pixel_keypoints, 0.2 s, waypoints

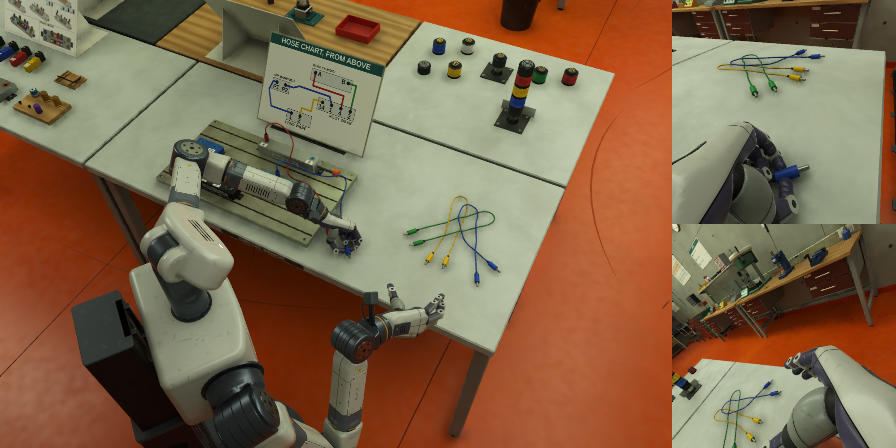R 184 161 1348, 24 -47 85, 96 22 -15, 96, tips 15 -12 123, 21 106 124, 4 106 125, -13 107 122, -28 104 102. L 35 86 1720, 18 91 36, -96 24 -14, 1, tips 18 -34 106, 18 -57 107, 7 -43 68, -10 -40 60, -21 -40 54. Base. Camera 1400, -4 -62 -78

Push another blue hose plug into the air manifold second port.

R571650500 L504486501509543501513541500t501486493i503513493m500500497r500500498l500500498 B500500500
